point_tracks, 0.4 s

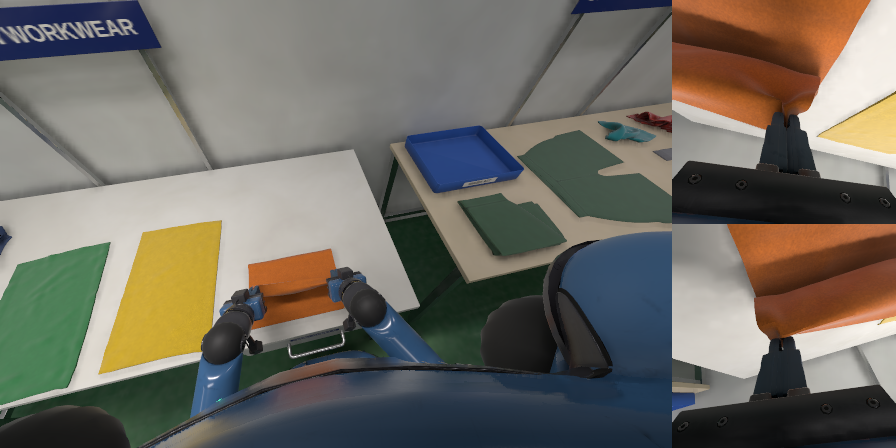R -2 152 704, -31 -10 95, -94 15 -29, 2. L -234 197 677, -8 -15 99, -98 21 -5, 4. Base. Head -12 55. Camera 1597, 0 -57 -82
0: (349.0, 288.5, 0.591)
1: (337.9, 273.1, 0.707)
2: (330.8, 274.7, 0.701)
10: (240.3, 313.6, 0.559)
11: (249.2, 292.6, 0.676)
12: (257.7, 290.7, 0.678)
base: (0.000, 0.000, 0.000)
head: (-0.211, 0.961)

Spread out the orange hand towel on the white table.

0: (340.8, 254.7, 0.561)
1: (333.2, 244.5, 0.679)
2: (326.4, 245.8, 0.675)
10: (231.0, 278.0, 0.533)
11: (240.9, 263.0, 0.650)
12: (248.2, 261.4, 0.651)
